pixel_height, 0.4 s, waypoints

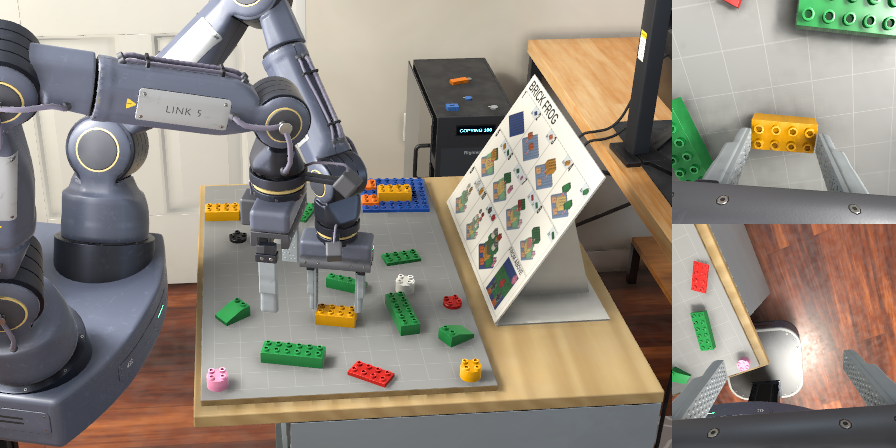R -64 743 1193, 0 100 0, -17 0 -99, 110. L 8 982 1501, 0 100 0, -99 0 15, 61. Base. Camera 1031, 0 49 87, 100 -1 0

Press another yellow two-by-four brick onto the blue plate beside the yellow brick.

R279275287 L335304043500501499461 B500500500
